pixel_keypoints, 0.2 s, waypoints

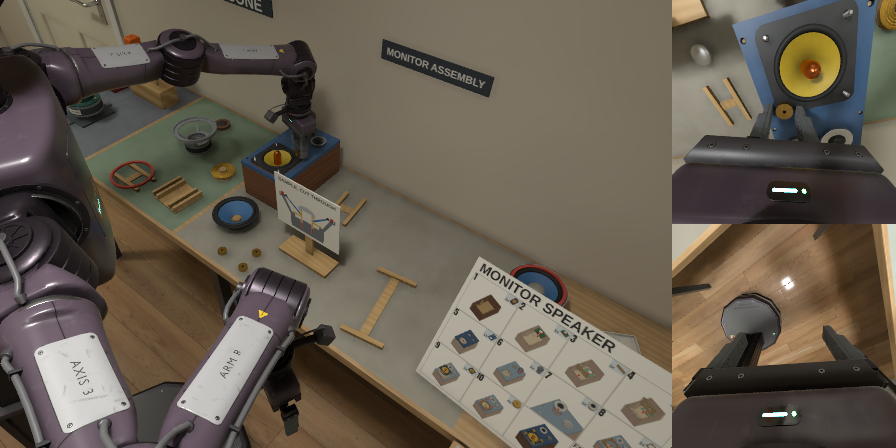R -100 292 814, -2 70 71, 45 64 -62, 110. L -102 -210 1363, -2 70 71, -56 -60 58, 32. Base. Camera 979, 2 -70 -71

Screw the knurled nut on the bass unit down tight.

R435701500427708500456806500 L462334501458387493468392508 B499500500
